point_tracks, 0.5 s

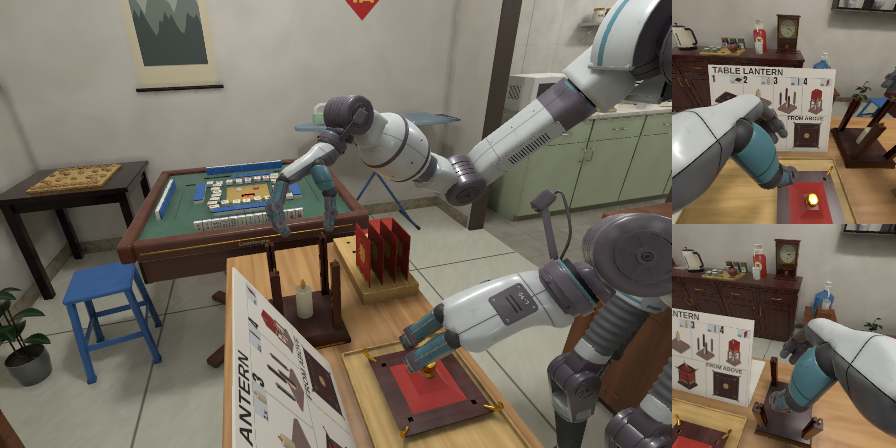R -57 2 711, 12 99 -3, -98 12 -15, 65, tips 21 18 153, 34 104 155, 9 103 154. L 141 160 503, -25 55 80, 87 -23 43, 57, tips 22 -20 153, 30 -97 154, 5 -97 154. Camera 576, -3 -90 -44
0: (299.3, 164.4, 0.715)
1: (327.6, 221.3, 0.718)
2: (285.1, 226.3, 0.705)
3: (0.021, 0.018, 0.153)
4: (0.034, 0.104, 0.155)
5: (0.009, 0.103, 0.154)
10: (484.3, 305.4, 0.407)
11: (454.7, 326.8, 0.519)
12: (413.7, 346.7, 0.487)
13: (0.022, -0.020, 0.153)
14: (0.030, -0.097, 0.154)
15: (0.005, -0.097, 0.154)

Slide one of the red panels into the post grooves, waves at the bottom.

0: (319.5, 162.8, 0.756)
1: (338.8, 217.3, 0.755)
2: (315.4, 220.3, 0.746)
3: (0.021, 0.034, 0.153)
4: (0.034, 0.083, 0.155)
5: (0.009, 0.081, 0.154)
10: (484.2, 305.4, 0.407)
11: (454.8, 326.8, 0.520)
12: (413.5, 346.8, 0.487)
13: (0.022, -0.019, 0.153)
14: (0.030, -0.096, 0.154)
